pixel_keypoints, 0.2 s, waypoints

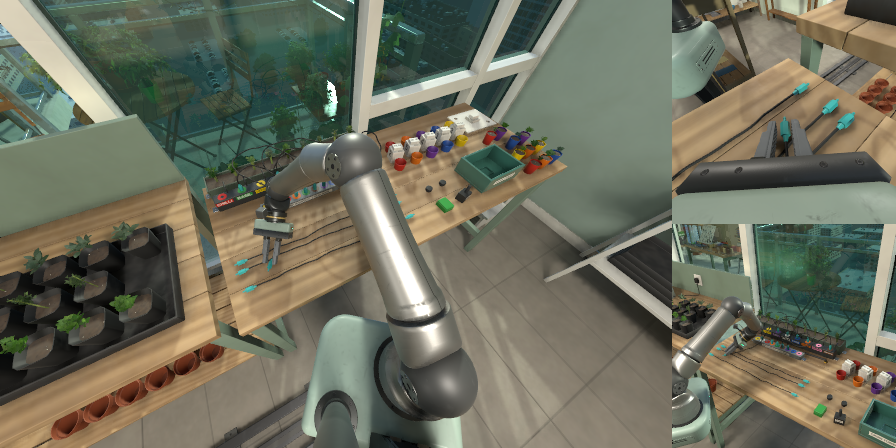R -205 111 699, -13 99 2, -99 -13 9, 20. Base. Head 11 56. Camera 666, 0 -56 -83

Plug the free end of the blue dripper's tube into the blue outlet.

R439497509441555509429552509 B500500500 E501500
